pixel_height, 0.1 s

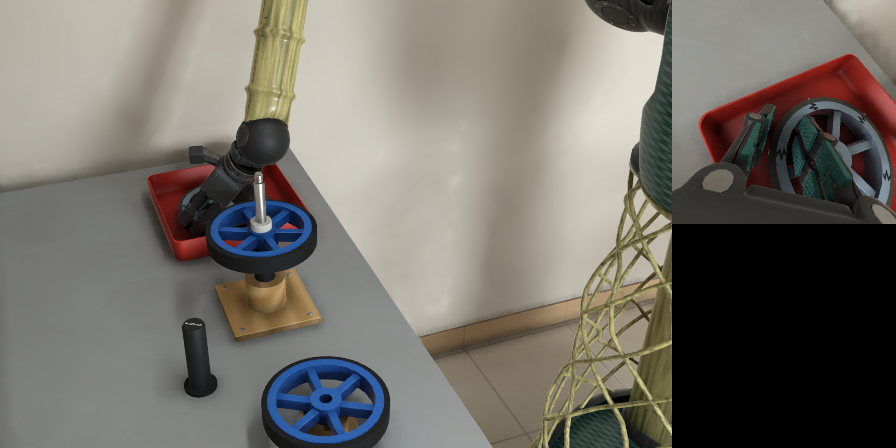R -249 824 1294, -56 79 24, 39 -1 92, 35. Camera 868, 0 55 84, 100 0 0

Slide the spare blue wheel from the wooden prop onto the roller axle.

R198214046
